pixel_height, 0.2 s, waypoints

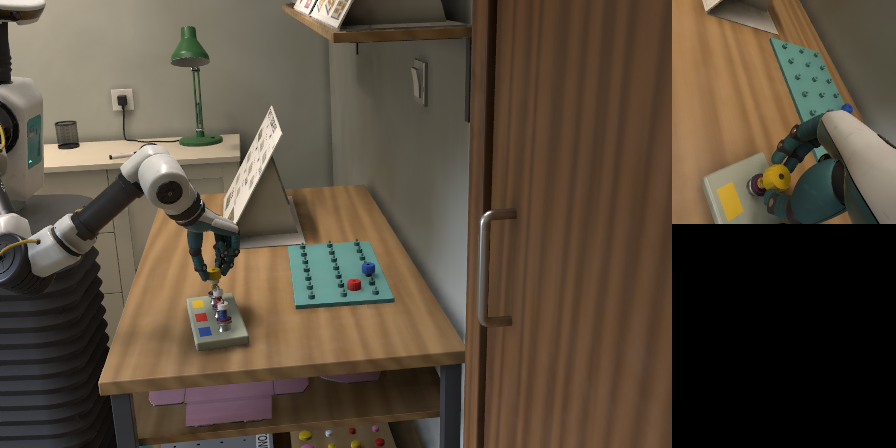R -244 510 1335, 0 100 0, 61 0 79, 24, tips 15 27 124, 24 66 125, 6 65 126, -10 40 66, -21 39 59. Base. Camera 594, -1 30 95, 100 3 0

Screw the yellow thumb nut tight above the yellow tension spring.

R212269084500500500491t500508498i499495499m500494497r500500499l500500499 B500500500
